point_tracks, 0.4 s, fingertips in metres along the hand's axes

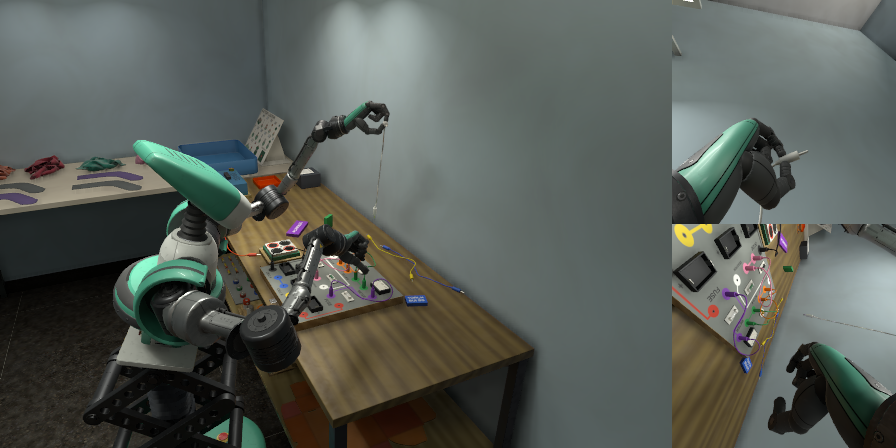R 85 114 1325, 75 57 34, -10 -41 91, 25, tips 17 19 107, 16 74 108, 6 43 74, -10 40 67, -21 39 60. L 156 -298 1427, 88 42 -20, -35 88 34, 0, tips 18 -35 106, 19 -56 108, 6 -45 63, -10 -43 56, -22 -42 50. Base. Camera 1667, 0 -91 -41
0: (333.1, 240.1, 1.285)
1: (367.2, 268.2, 1.305)
2: (364.6, 260.3, 1.346)
3 thumb: (0.017, 0.019, 0.107)
4 index: (0.016, 0.074, 0.108)
5 middle: (0.006, 0.043, 0.074)
6 ring: (-0.010, 0.040, 0.067)
7 little: (-0.021, 0.039, 0.060)
10: (351.6, 107.5, 1.450)
11: (386.3, 125.9, 1.430)
12: (388.9, 119.5, 1.423)
13 thumb: (0.018, -0.035, 0.106)
14 index: (0.019, -0.056, 0.108)
15 middle: (0.006, -0.045, 0.063)
16 ring: (-0.010, -0.043, 0.056)
17 little: (-0.022, -0.042, 0.050)
base: (0.000, 0.000, 0.000)

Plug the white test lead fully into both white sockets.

0: (338.7, 228.3, 1.378)
1: (374.9, 248.9, 1.394)
2: (371.9, 242.1, 1.435)
5 middle: (0.006, 0.044, 0.075)
7 little: (-0.022, 0.039, 0.059)
10: (356.8, 112.7, 1.375)
11: (393.5, 132.2, 1.355)
12: (396.3, 125.5, 1.348)
13 thumb: (0.019, -0.043, 0.102)
14 index: (0.021, -0.048, 0.103)
15 middle: (0.006, -0.045, 0.062)
17 little: (-0.022, -0.043, 0.050)
